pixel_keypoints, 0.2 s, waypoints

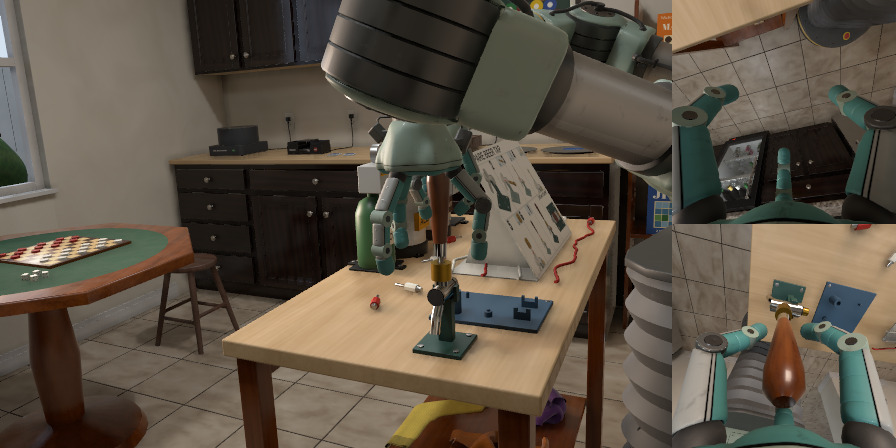R 157 -27 919, 7 97 22, 73 -20 66, 44, tips 0 -30 147, 26 15 147, -26 15 147. L 99 29 696, 7 98 21, 97 -1 -26, 110, tips 0 63 146, 55 -32 147, -55 -32 147. Base. Camera 411, -7 -97 -21

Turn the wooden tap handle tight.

R599352499608476491595466508t500500500i500500500m500500500 L580379500644534499527535501t500500500i500500500m500500500 B500500500
